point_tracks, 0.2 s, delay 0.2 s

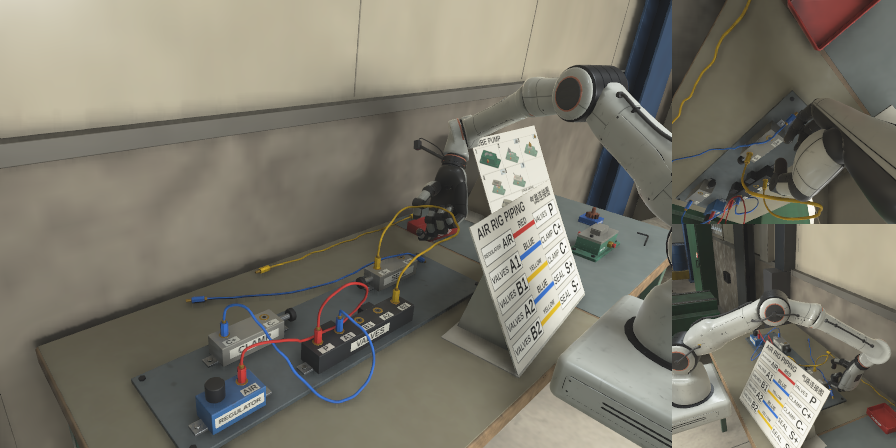R 207 7 1217, -59 57 -58, 24 80 54, 17, tips 24 39 155, 24 94 157, 9 61 105, -14 57 94, -30 56 84. Base. Camera 627, 5 -91 -42
0: (437.9, 200.2, 1.287)
1: (415.1, 219.9, 1.207)
2: (417.3, 231.4, 1.227)
3: (0.024, 0.039, 0.155)
4: (0.024, 0.094, 0.157)
5: (0.009, 0.061, 0.105)
6: (-0.014, 0.057, 0.094)
7: (-0.030, 0.056, 0.084)
base: (0.000, 0.000, 0.000)

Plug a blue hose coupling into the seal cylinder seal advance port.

0: (441.9, 198.5, 1.278)
1: (414.3, 221.2, 1.215)
2: (420.3, 232.3, 1.230)
3: (0.024, 0.040, 0.155)
7: (-0.030, 0.056, 0.085)
